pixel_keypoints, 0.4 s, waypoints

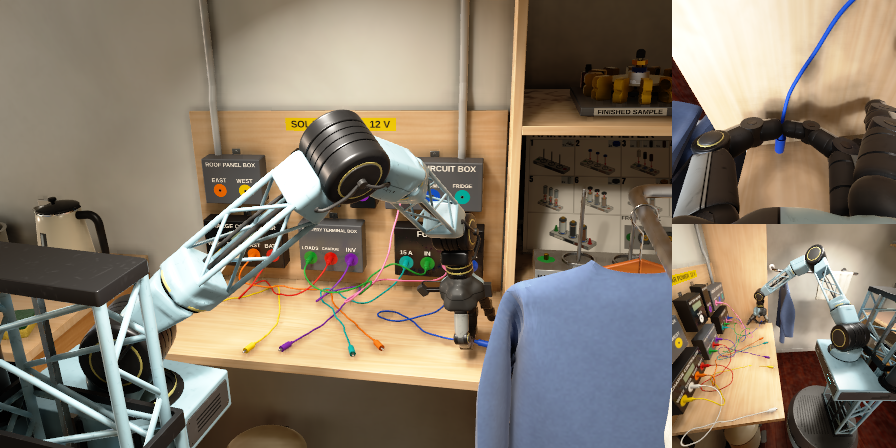R 309 270 1526, 20 91 36, 36 -41 84, 0, tips 0 -13 157, 30 110 169, 0 6 160, -30 110 169. Base. Camera 836, -5 -93 -35

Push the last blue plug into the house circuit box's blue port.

R622594501627667499629658503t500510495i500489507m500484490r500489507 B500500500
